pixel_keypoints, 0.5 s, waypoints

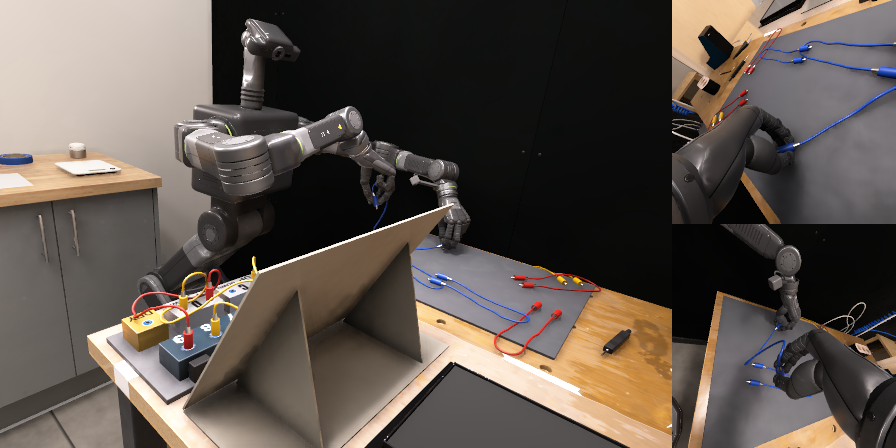R 104 -67 1067, -3 93 36, 94 -10 33, 7, tips 16 35 124, 24 56 126, 6 57 125, -10 43 56, -22 42 51. L 324 58 1203, -9 95 31, -25 -33 91, 10, tips 14 -34 125, 25 -57 126, 6 -59 125, -10 -42 56, -22 -42 51. Base. Camera 1292, 8 -95 -32

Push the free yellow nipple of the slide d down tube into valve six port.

R541392500535460501541460499t501514495i498491497m500495498r500500500l500500500 L615458494606513497612521490t500504500i500497500m500497500r500500501l501500500 B500500500
